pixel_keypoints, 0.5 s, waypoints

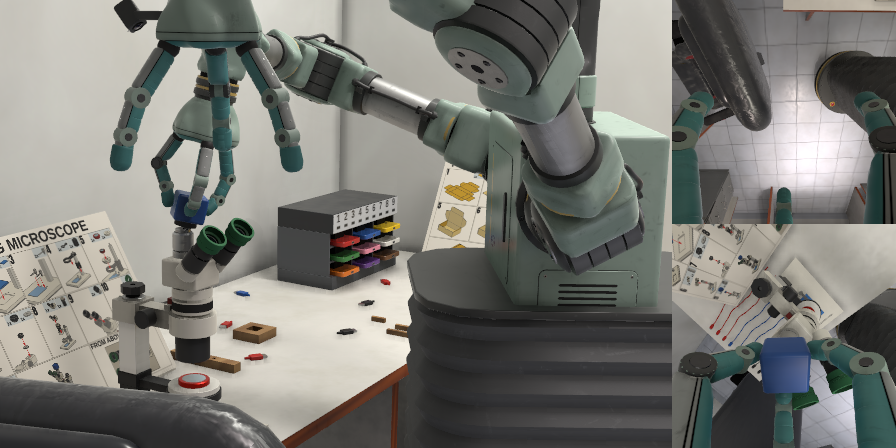R -206 -29 1499, -25 96 14, 93 27 -23, 43, tips 0 -30 146, 28 16 146, -23 13 145. L -109 -66 936, -1 98 21, 0 -21 98, 142, tips 0 82 147, 71 -41 147, -71 -41 147. Base. Camera 638, 2 -98 -21

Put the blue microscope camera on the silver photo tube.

R359345496331465497363475499t500515495i480485490m515491493 L375180500386369500365408500 B500500500
